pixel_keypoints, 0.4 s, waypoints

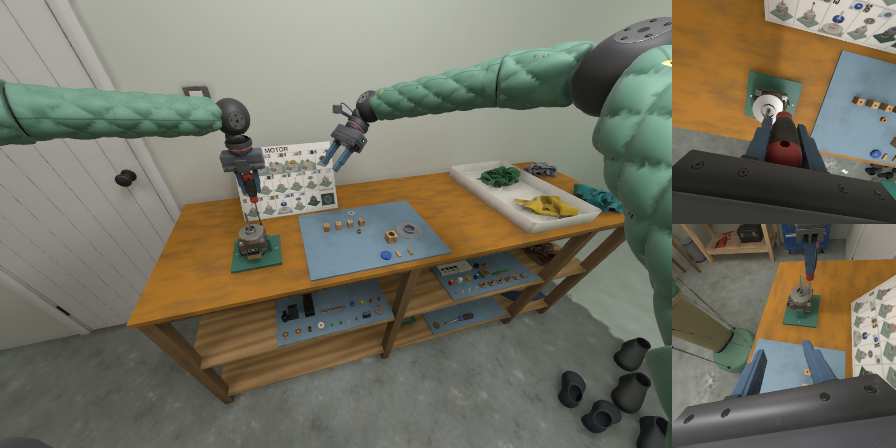R -16 -190 709, -58 81 12, -58 -51 63, 50. L -265 -109 701, 0 78 63, 97 -15 18, 33. Camera 1461, 0 -78 -63

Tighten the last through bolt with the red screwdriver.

R516361499500415500488404500 L405392501420443512410451490
